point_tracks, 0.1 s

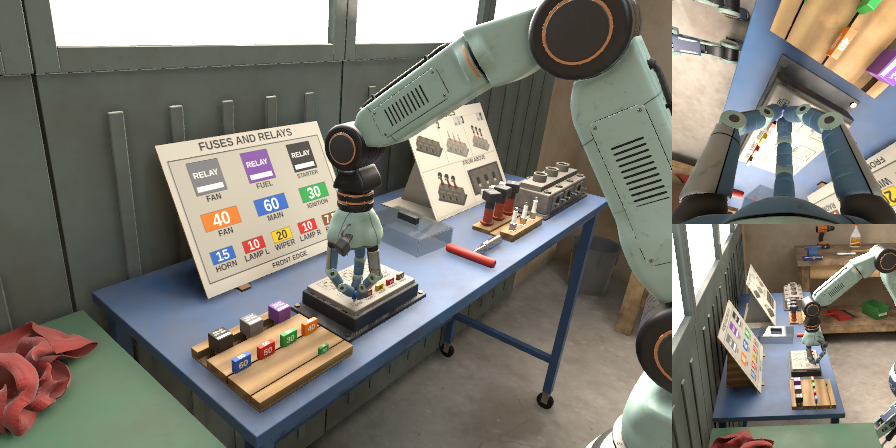R 33 113 878, 1 94 34, -71 -23 66, 1, tips 0 -12 146, 6 4 144, -6 4 145. Base. Camera 507, 4 -92 -38
0: (354.3, 222.8, 0.837)
1: (358.6, 290.2, 0.871)
2: (349.5, 286.3, 0.885)
3: (0.000, -0.012, 0.146)
4: (0.006, 0.004, 0.144)
5: (-0.006, 0.004, 0.145)
base: (0.000, 0.000, 0.000)

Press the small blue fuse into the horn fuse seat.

0: (354.2, 225.6, 0.839)
1: (359.5, 293.2, 0.871)
2: (348.4, 288.4, 0.889)
3: (0.000, 0.008, 0.133)
4: (-0.003, -0.012, 0.134)
5: (0.005, -0.012, 0.134)
